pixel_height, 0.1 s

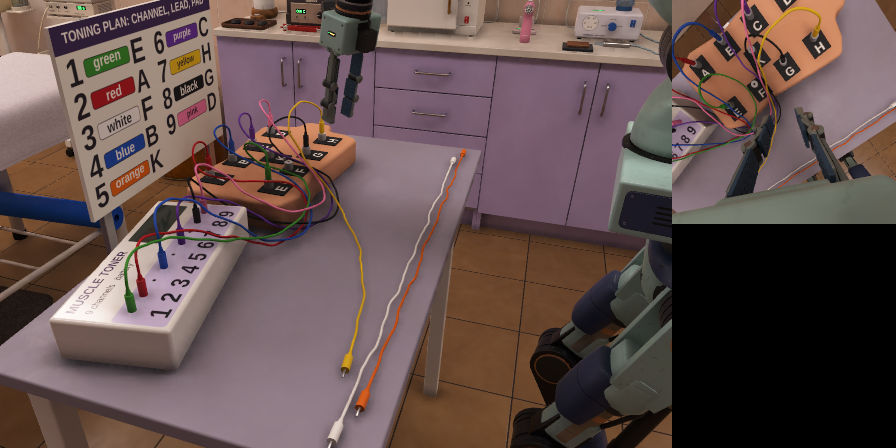R 4 351 1079, -14 98 12, 68 0 73, 40. Base. Camera 549, 0 49 87, 100 1 0

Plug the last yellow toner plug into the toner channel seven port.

R338115199490512489500 B500500500
